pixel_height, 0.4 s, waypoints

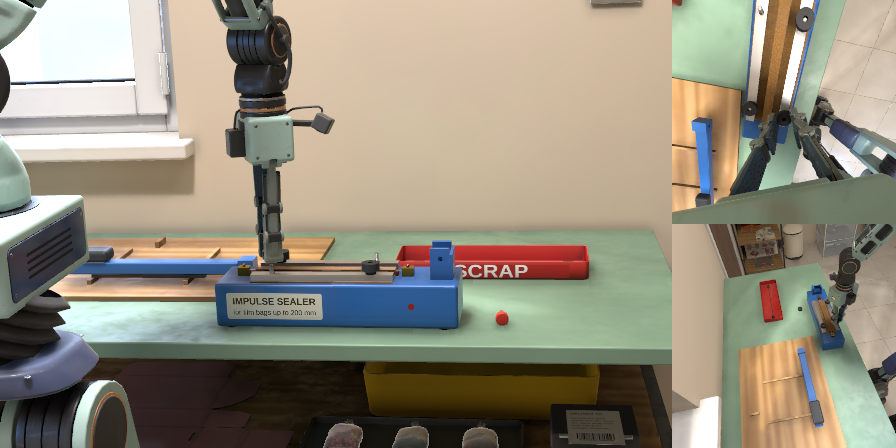R -110 386 1505, -1 100 0, 29 0 -96, 22. Base. Camera 504, -1 23 97, 100 5 0

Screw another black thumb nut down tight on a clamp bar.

R269249109500500500492 B500500500
